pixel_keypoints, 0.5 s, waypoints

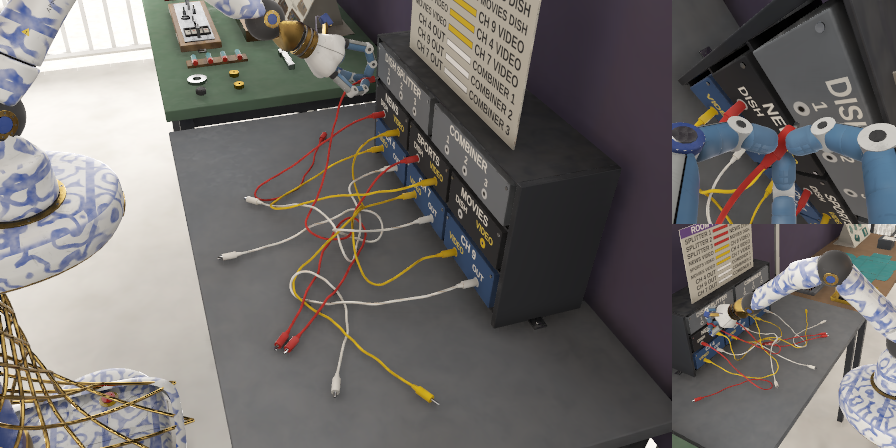R 67 -294 1349, 79 33 53, 52 11 -85, 10, tips 0 -14 131, 10 5 131, -12 7 131. Base. Camera 1628, -1 -80 -60

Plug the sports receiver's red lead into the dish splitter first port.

R488243502532285500537284506t500504497i502500501m505494495 B500500500
